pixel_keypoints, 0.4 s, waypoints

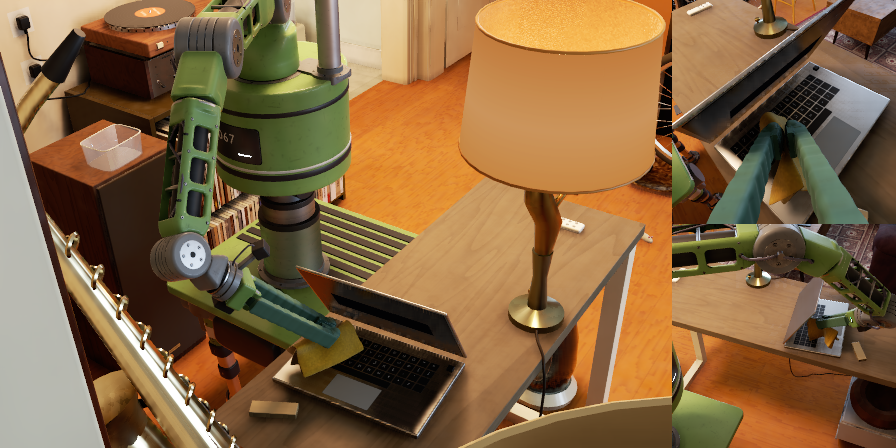R -21 195 1482, 72 44 53, 29 51 -81, 4. Camera 1057, -5 -84 -54

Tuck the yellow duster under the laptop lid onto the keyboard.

R472631509518661509522676507
